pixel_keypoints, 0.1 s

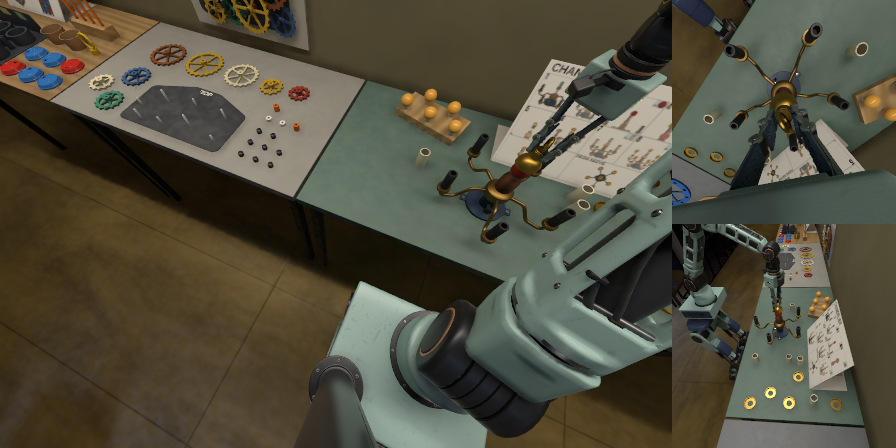R 472 -172 561, 0 44 90, -55 -75 36, 25. Base. Camera 682, 0 -44 -90

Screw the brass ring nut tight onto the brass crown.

R755317500711395501700378499 B500500500
